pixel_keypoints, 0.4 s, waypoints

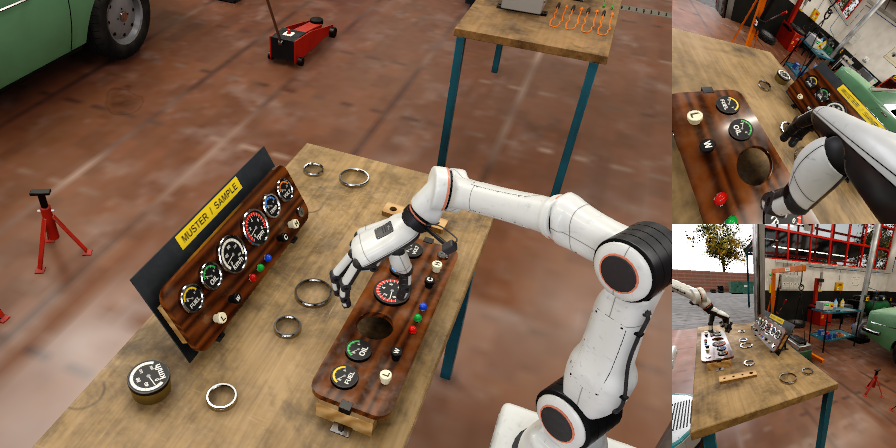R 82 154 1409, -2 79 62, -99 5 -11, 100, tips 22 6 177, 33 127 178, 9 127 178, -14 57 94, -31 55 85. Base. Camera 1114, 3 -78 -62

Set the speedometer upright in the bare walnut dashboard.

R482589445511648449450655448t500500500i500500500m500500500r500500499l501501500 B500500500
